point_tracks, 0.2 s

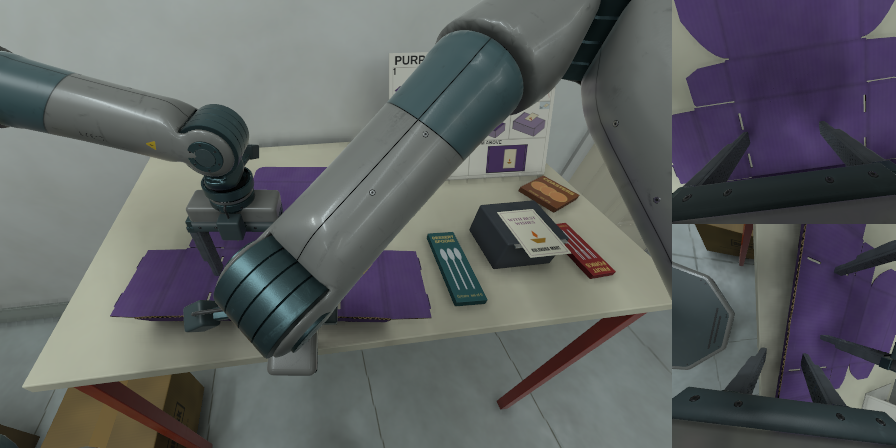R -43 145 466, 0 36 93, 1 -93 36, 64. L -150 80 557, 0 71 70, 100 0 -1, 128. Base. Head 10 45. Camera 476, 0 -71 -71
0: (298.2, 309.5, 0.354)
1: (306.1, 345.8, 0.451)
2: (308.2, 289.2, 0.481)
10: (239.3, 219.8, 0.472)
11: (294.0, 266.5, 0.556)
12: (214.1, 266.2, 0.557)
base: (0.000, 0.000, 0.000)
head: (0.171, 0.779)

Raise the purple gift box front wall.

0: (297.6, 309.3, 0.354)
1: (306.1, 331.8, 0.458)
2: (307.3, 301.7, 0.474)
10: (239.5, 219.8, 0.472)
11: (283.9, 266.5, 0.556)
12: (224.4, 266.3, 0.557)
head: (0.173, 0.780)
